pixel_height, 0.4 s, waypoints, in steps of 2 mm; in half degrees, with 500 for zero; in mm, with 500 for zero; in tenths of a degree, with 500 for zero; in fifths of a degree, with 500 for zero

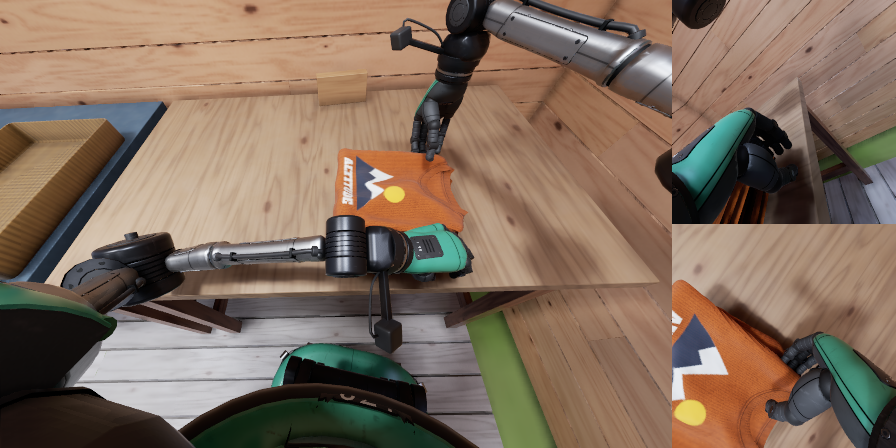R 173 323 381, -4 74 -67, -1 67 74, 52, tips 15 13 124, 20 80 125, 3 80 125, -12 81 122, -28 83 109. L 171 385 143, 36 93 10, -92 37 -13, 21, tips 15 -29 124, 21 -65 125, 4 -65 126, -13 -65 121, -26 -67 109. Base. Head 11 46. Camera 1220, -3 84 55, 100 4 0

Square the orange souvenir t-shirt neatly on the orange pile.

R422153449500501499501t500500500i501500500m501498499r500500500l500500500 L439268417500499500499t500500500i500501499m500499499r500499500l495499500 B500501500
